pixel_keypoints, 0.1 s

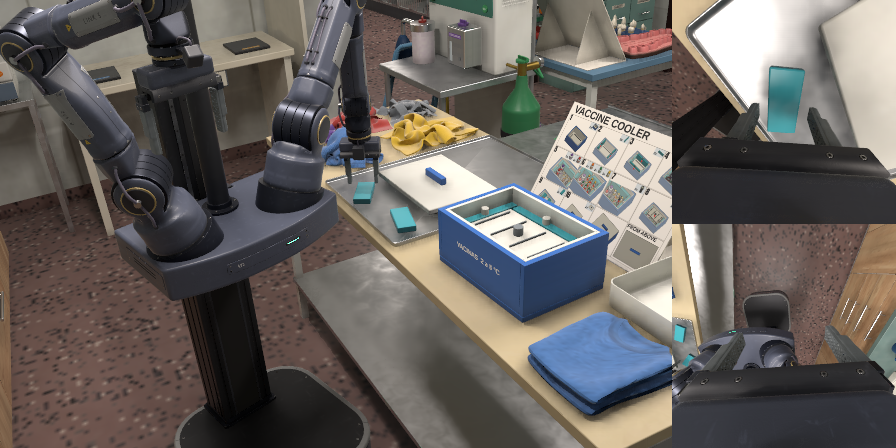R -238 -145 1106, 10 87 48, -77 37 -52, 110. L 78 -130 1946, 10 87 48, 98 -1 -19, 66. Base. Camera 883, -10 -87 -48

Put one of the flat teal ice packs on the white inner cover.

R338258500 L523383505542439505512441504 B500500500
